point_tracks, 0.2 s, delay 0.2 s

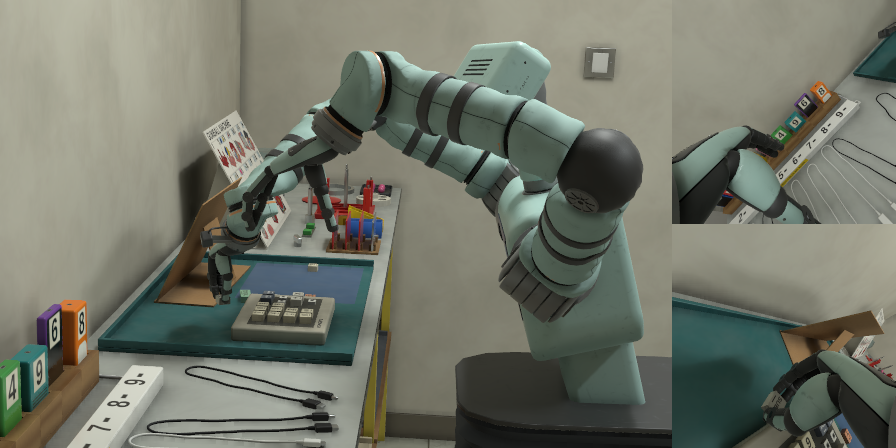R -196 121 1921, -3 98 21, -45 -20 87, 17, tips 13 24 104, 18 53 105, 4 53 105. L -54 -2 1386, -3 98 22, 100 4 -8, 81, tips 13 10 103, 18 -89 104, 3 -90 105. Base. Camera 616, 3 -98 -22
0: (221.0, 225.0, 1.895)
1: (224.6, 296.0, 1.905)
2: (216.9, 290.5, 1.937)
3: (0.013, 0.024, 0.104)
4: (0.018, 0.053, 0.105)
5: (0.004, 0.053, 0.105)
10: (292.8, 125.1, 1.359)
11: (331.5, 223.4, 1.382)
12: (250.7, 219.7, 1.389)
13: (0.013, 0.010, 0.103)
14: (0.018, -0.089, 0.104)
15: (0.003, -0.090, 0.105)
base: (0.000, 0.000, 0.000)

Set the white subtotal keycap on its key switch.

0: (242.2, 224.7, 1.905)
1: (238.7, 294.2, 1.921)
2: (243.8, 291.0, 1.941)
3: (0.013, 0.033, 0.102)
4: (0.017, 0.048, 0.104)
5: (0.004, 0.050, 0.104)
10: (292.9, 124.9, 1.359)
11: (331.5, 223.2, 1.382)
12: (250.8, 219.5, 1.389)
